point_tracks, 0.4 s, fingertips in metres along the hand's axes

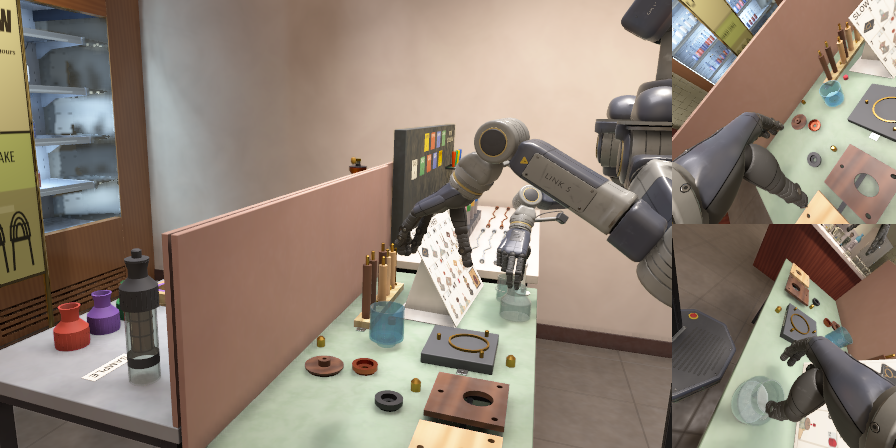R 495 154 1438, -1 98 21, -52 17 -84, 66, tips 15 7 124, 24 89 126, 6 87 125, -10 40 66, -21 39 60. L 183 54 941, -1 98 21, 72 15 -68, 96, tips 15 12 123, 21 -106 124, 4 -106 125, -13 -107 122, -28 -104 102. Base. Camera 559, 1 -98 -21
0: (519.9, 236.6, 1.413)
1: (519.6, 275.2, 1.474)
2: (512.4, 283.5, 1.402)
3 thumb: (0.015, 0.007, 0.124)
4 index: (0.024, 0.089, 0.126)
5 middle: (0.006, 0.087, 0.125)
6 ring: (-0.010, 0.040, 0.066)
7 little: (-0.021, 0.039, 0.060)
10: (440.6, 186.4, 0.916)
11: (465.8, 259.5, 0.901)
12: (410.7, 247.0, 0.980)
13 thumb: (0.015, 0.012, 0.123)
14 index: (0.021, -0.106, 0.124)
15 middle: (0.004, -0.106, 0.125)
16 ring: (-0.013, -0.107, 0.122)
17 little: (-0.028, -0.104, 0.102)
base: (0.000, 0.000, 0.000)

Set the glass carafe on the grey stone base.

0: (520.4, 238.6, 1.436)
1: (519.9, 276.7, 1.496)
2: (513.3, 284.7, 1.426)
3 thumb: (0.015, 0.008, 0.124)
4 index: (0.023, 0.086, 0.125)
5 middle: (0.006, 0.085, 0.125)
10: (440.7, 186.7, 0.916)
11: (465.8, 259.8, 0.901)
12: (410.7, 247.2, 0.980)
